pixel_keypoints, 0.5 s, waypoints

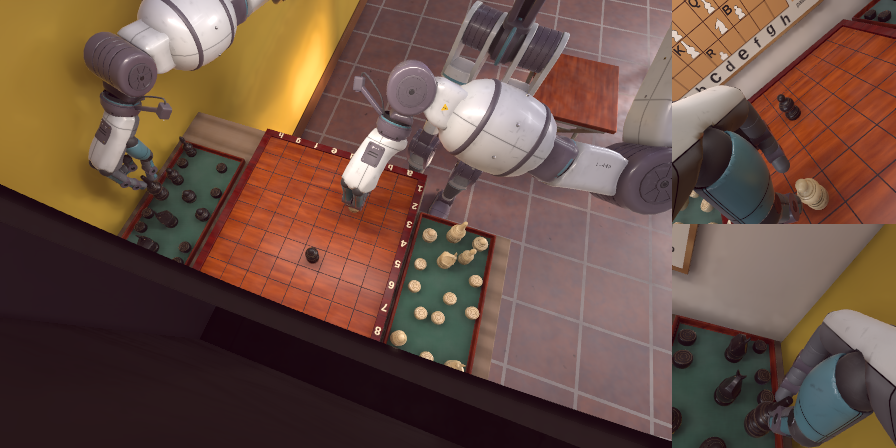R -439 -103 730, 1 38 92, -69 67 -27, 0, tips 21 43 154, 24 71 155, 9 54 85. L 53 -68 719, 1 38 92, 51 -80 32, 14, tips 21 -34 153, 23 -82 155, 8 -54 92. Base. Camera 754, -1 -38 -93

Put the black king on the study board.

R300405395337448412330457411t501507498i501493498m500501498 L573420466564457470559471472t500500500m500501500 B500500500
